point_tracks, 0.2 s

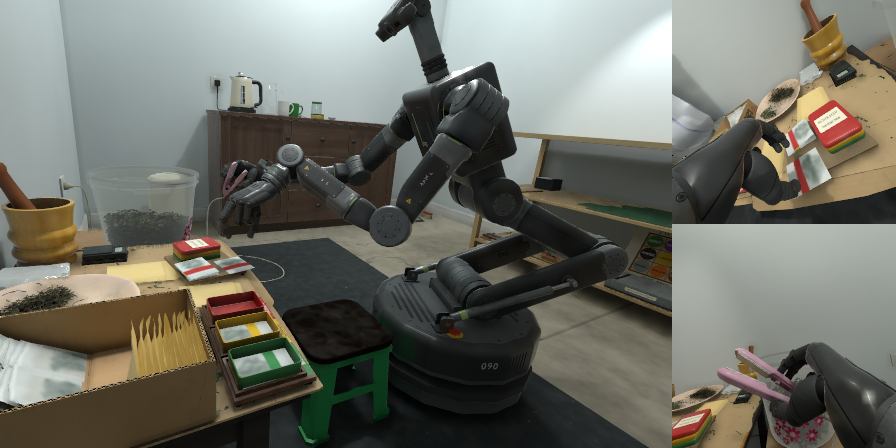R -344 -144 1190, -36 58 -73, -74 -65 -16, 36, tips 14 20 124, 24 71 125, 6 70 125, -10 41 61, -22 40 56. L -238 21 882, -21 97 15, 69 4 73, 50, tips 15 -14 124, 24 -79 126, 6 -79 126, -9 -40 66, -21 -39 60. Base. Camera 379, 8 -96 -28
0: (250.5, 162.9, 1.278)
1: (238.0, 185.1, 1.194)
2: (224.7, 173.8, 1.185)
3: (0.014, 0.020, 0.124)
4: (0.024, 0.071, 0.125)
5: (0.006, 0.070, 0.125)
6: (-0.010, 0.041, 0.061)
7: (-0.022, 0.040, 0.056)
10: (246.8, 183.6, 0.864)
11: (250.3, 231.9, 0.907)
12: (225.3, 231.2, 0.857)
13: (0.015, -0.014, 0.124)
14: (0.024, -0.079, 0.126)
15: (0.006, -0.079, 0.126)
16: (-0.009, -0.040, 0.066)
17: (-0.021, -0.039, 0.060)
base: (0.000, 0.000, 0.000)

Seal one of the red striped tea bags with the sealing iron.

0: (250.5, 162.8, 1.277)
1: (236.2, 183.5, 1.193)
2: (226.5, 175.2, 1.186)
3: (0.014, 0.025, 0.124)
4: (0.024, 0.070, 0.125)
5: (0.006, 0.068, 0.125)
6: (-0.010, 0.042, 0.061)
7: (-0.022, 0.040, 0.055)
10: (244.8, 197.0, 0.879)
11: (248.4, 243.9, 0.922)
12: (223.7, 243.9, 0.871)
13: (0.015, -0.015, 0.124)
14: (0.024, -0.078, 0.126)
16: (-0.010, -0.040, 0.065)
